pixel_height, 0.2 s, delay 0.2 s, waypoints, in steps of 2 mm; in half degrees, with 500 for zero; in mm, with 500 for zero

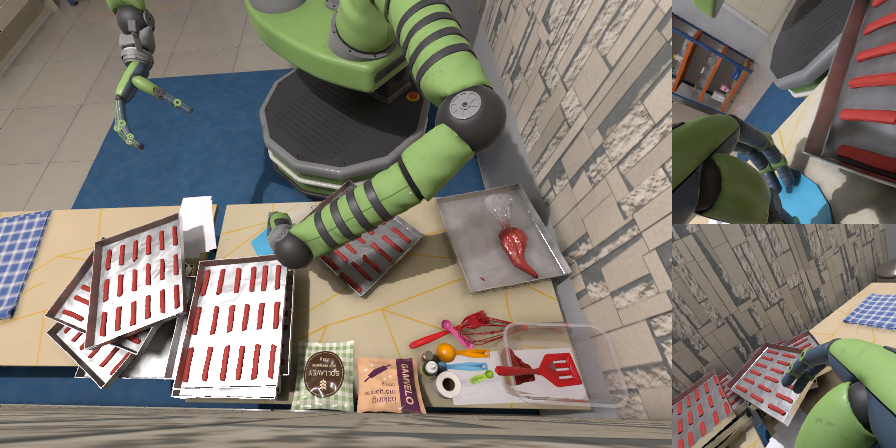R -455 528 584, 56 59 -58, -75 6 -66, 118, tips 15 -28 141, 23 110 144, 6 110 144. L -231 768 379, -43 90 0, 16 8 -98, 53, tips 15 -8 146, 23 -76 143, 6 -76 144. Camera 1117, -8 87 49, 100 9 0

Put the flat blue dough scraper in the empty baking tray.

R162125294500500500500 L266234172501537493501t502501500i500500500m500499500
